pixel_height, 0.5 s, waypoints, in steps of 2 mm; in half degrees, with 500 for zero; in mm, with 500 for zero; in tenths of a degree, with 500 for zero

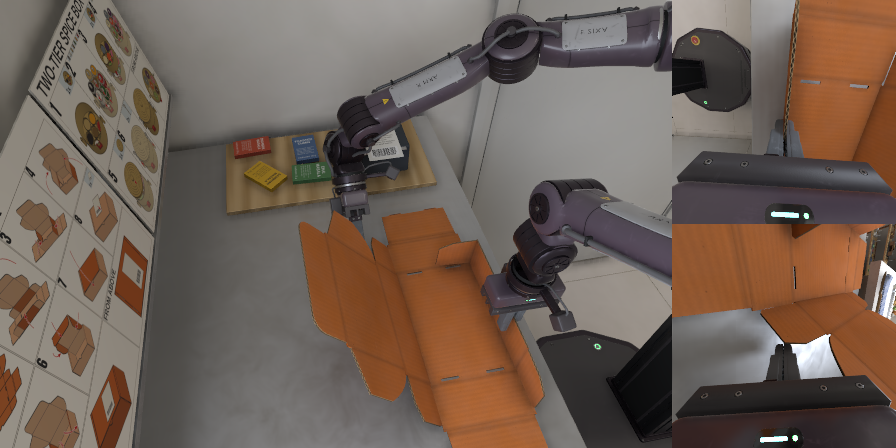R 10 767 596, 12 71 -70, 12 -71 -70, 0. L 254 749 419, -4 100 -1, -99 -4 -17, 2. Base. Camera 1653, -4 75 66, 100 5 0

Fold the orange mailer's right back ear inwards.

R377244445500500500505 L506322451502500500498
